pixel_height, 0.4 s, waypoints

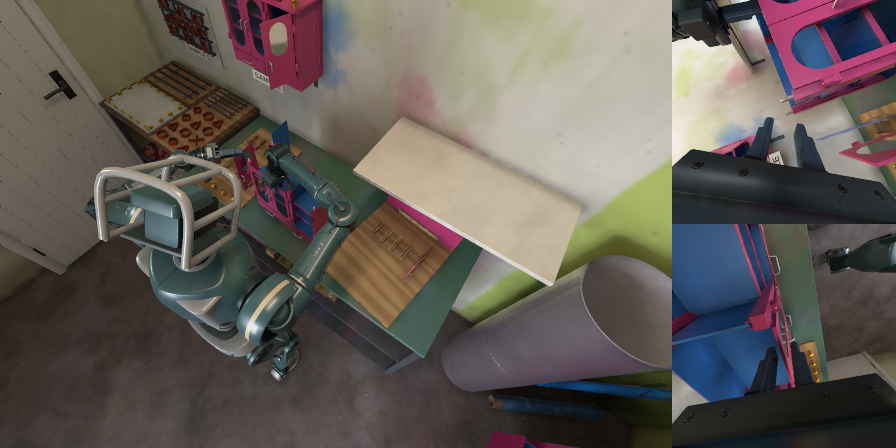R -190 945 719, -16 98 14, -65 0 -76, 20. L -345 912 857, 94 13 32, -28 84 47, 30. Base. Camera 1234, 3 86 51, 100 -3 0

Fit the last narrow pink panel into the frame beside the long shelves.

R285186329 L250142302517503522500 B500500500
